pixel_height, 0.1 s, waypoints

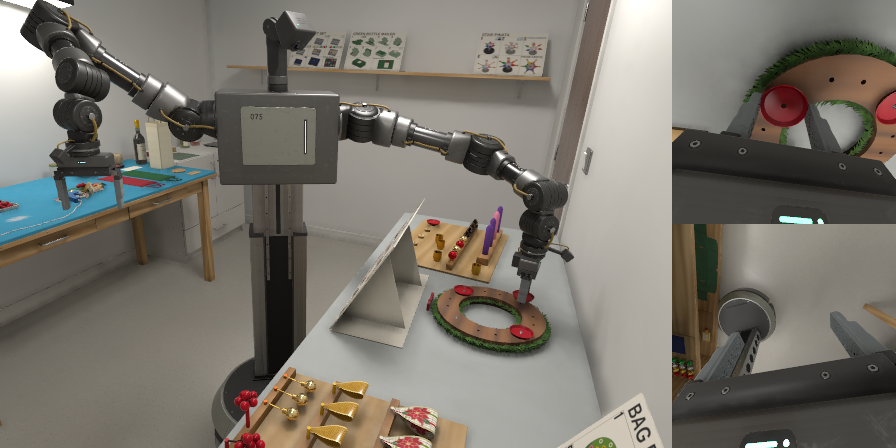R -572 330 974, 0 100 0, -99 0 -16, 110. L 548 582 1052, 0 100 0, -52 0 -85, 55. Base. Camera 645, 1 35 94, 100 -3 0

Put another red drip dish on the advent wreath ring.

R092203314 L522296052500499500490 B500500500
